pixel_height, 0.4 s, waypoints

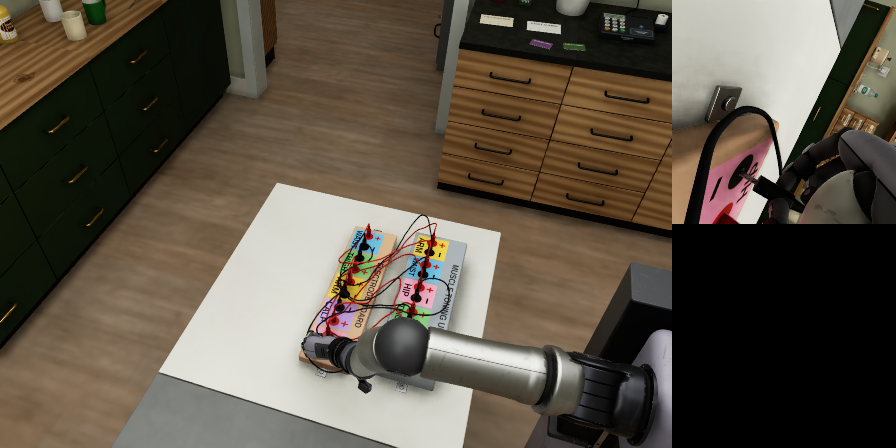R -31 1133 790, 0 53 85, -99 10 -6, 0, tips 12 30 89, 16 47 91, 6 37 53, -8 36 47. Base. Camera 1185, 0 69 72, 100 -1 0

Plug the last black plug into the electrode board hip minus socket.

R319340047500501507500t504522485i506478480m500500500r500500500 B500500500
